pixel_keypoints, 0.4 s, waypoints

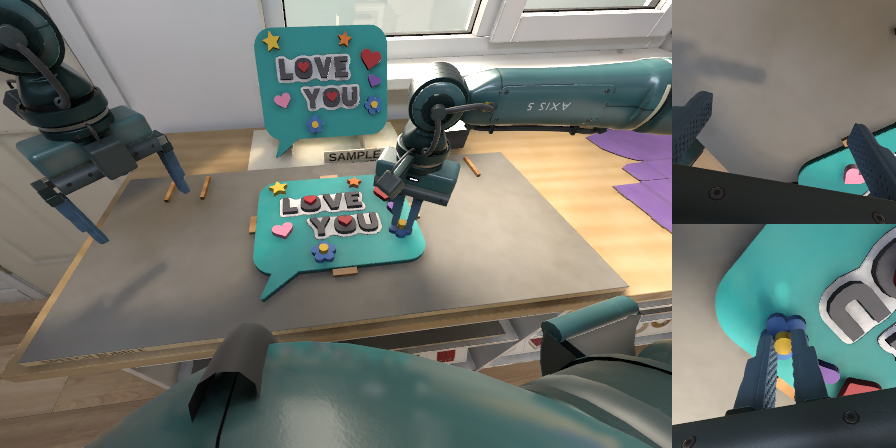R 117 -7 466, 0 67 74, -91 -31 29, 13. L -273 -24 377, 0 67 74, 59 -60 54, 110. Base. Head -16 48. Camera 391, 0 -67 -74

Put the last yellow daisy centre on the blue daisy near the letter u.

R581410507573499508558491505 L247354498348437499258515498 B499500500
